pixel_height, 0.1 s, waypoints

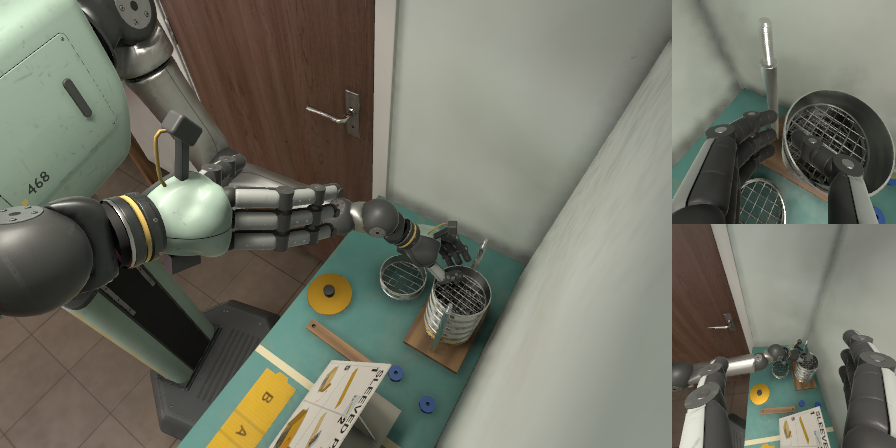R -88 340 298, 62 45 65, 76 -12 -64, 126, tips 0 -75 145, 23 74 147, 0 74 147, -23 74 147. L 215 803 447, 74 67 -11, -17 2 -98, 16, tips 0 18 145, 23 -17 147, 0 -16 146, -23 -17 147. Base. Camera 988, -5 81 58, 100 6 0

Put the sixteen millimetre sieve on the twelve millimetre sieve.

R275185648500500500500 L452257209499500500501t500500500i500500500m500500500r500500500 B500500500
